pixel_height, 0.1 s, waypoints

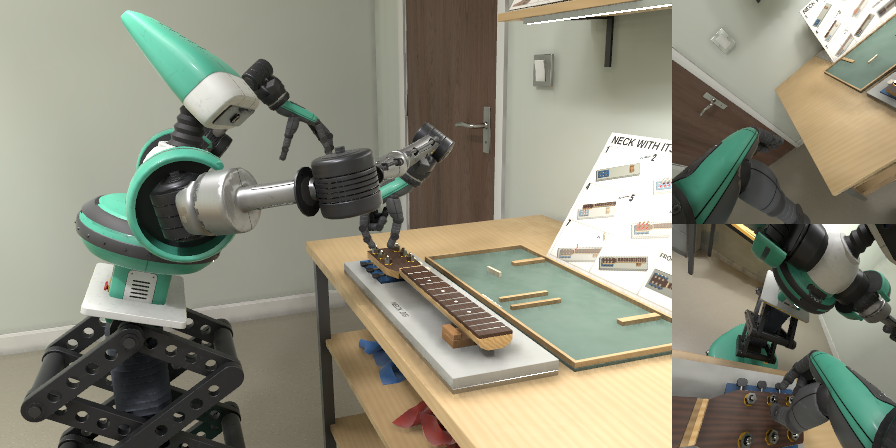R 75 347 1204, 0 100 0, -98 0 18, 12, tips 16 28 125, 15 66 125, 6 43 74, -10 40 66, -21 39 60. L -83 208 1537, 0 100 0, -97 0 -26, 96, tips 15 12 123, 21 -106 124, 4 -106 125, -13 -107 122, -28 -104 102. Base. Camera 432, -1 25 97, 100 5 0

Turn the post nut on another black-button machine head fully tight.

R380245077499501500501t500500500i500498500m500500500r500500500l500500500 L305153224500500500500 B500500500
